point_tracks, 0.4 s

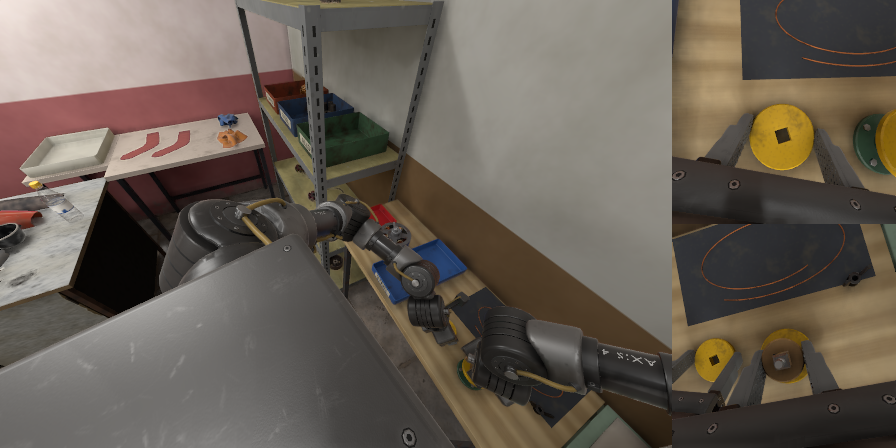R 360 348 541, 40 48 78, 41 67 -62, 40. L 325 307 666, 54 50 68, 18 72 -67, 69. Base. Camera 1532, 0 -68 -73
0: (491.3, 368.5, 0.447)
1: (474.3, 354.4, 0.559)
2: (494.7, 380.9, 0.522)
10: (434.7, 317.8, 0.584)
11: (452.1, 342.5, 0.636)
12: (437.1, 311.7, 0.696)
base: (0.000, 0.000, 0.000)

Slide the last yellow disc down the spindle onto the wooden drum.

0: (491.7, 369.0, 0.447)
1: (471.3, 350.5, 0.566)
2: (499.1, 386.5, 0.515)
10: (434.8, 317.8, 0.584)
11: (451.3, 340.8, 0.639)
12: (437.9, 313.3, 0.692)
